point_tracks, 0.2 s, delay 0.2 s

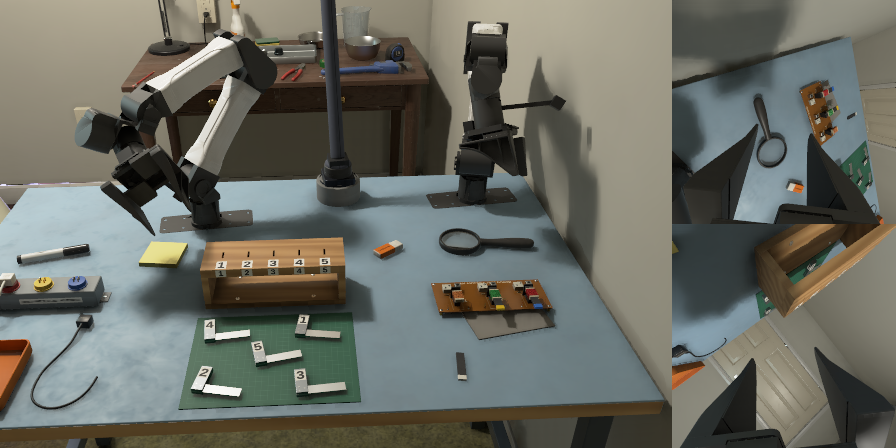R -299 -11 1169, 46 69 -56, 83 -56 0, 75. L 354 -104 1258, 14 99 -2, -50 6 -86, 64. Camera 729, -1 -86 -52
0: (148.2, 173.8, 1.236)
1: (146.5, 231.7, 1.169)
2: (190.5, 202.3, 1.169)
10: (508.9, 107.8, 1.260)
11: (512.3, 168.7, 1.221)
12: (523.5, 169.4, 1.294)

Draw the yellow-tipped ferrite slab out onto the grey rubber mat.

10: (511.3, 124.1, 1.214)
11: (521.2, 186.3, 1.174)
12: (512.3, 189.7, 1.244)
